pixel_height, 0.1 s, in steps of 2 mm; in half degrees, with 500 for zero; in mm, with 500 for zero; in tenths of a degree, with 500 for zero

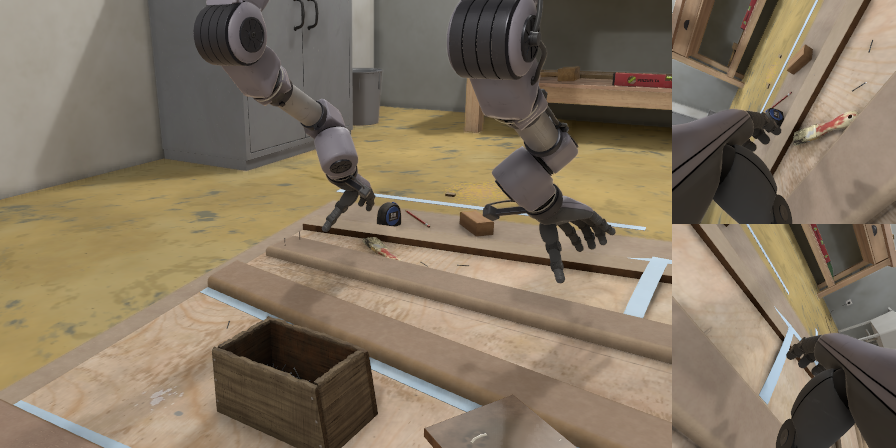R 417 435 1083, 38 91 -17, 59 -9 81, 96, tips 15 -26 117, 27 119 116, 5 120 117, -18 120 113, -42 112 96. L 15 437 1377, -28 91 30, -59 9 -80, 96, tips 15 27 116, 27 -119 116, 5 -120 117, -18 -120 113, -42 -112 96. Base. Camera 573, 0 31 95, 100 2 0

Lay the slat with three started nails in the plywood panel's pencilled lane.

R573263068t500499500i500501500m500499501r500499500l500502498 L345216068t500500499i500500500m500500500r500500500l500498498 B500500500
